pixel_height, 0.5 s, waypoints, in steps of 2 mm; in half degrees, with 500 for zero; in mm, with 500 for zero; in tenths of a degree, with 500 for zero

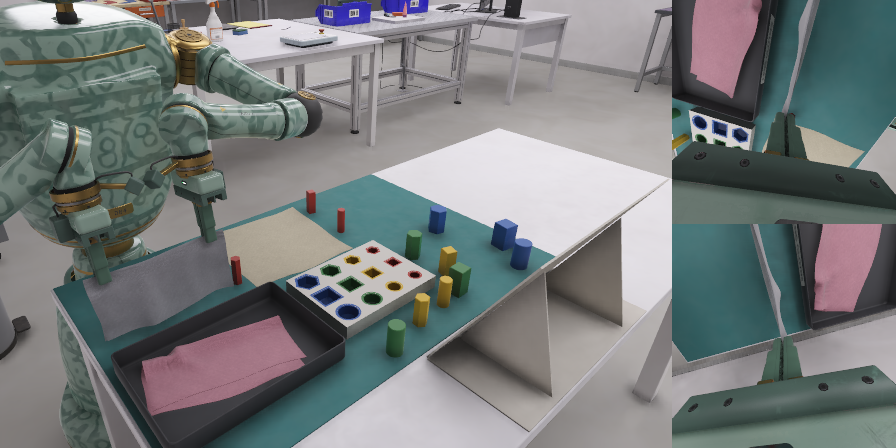R -373 477 671, 11 99 -12, 65 -16 -74, 2. L -229 474 798, 11 99 -13, -65 17 74, 2. Base. Camera 1367, 1 49 87, 100 -1 0

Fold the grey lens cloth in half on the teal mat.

R102275445500500500501 L208234446500500500501 B500500500
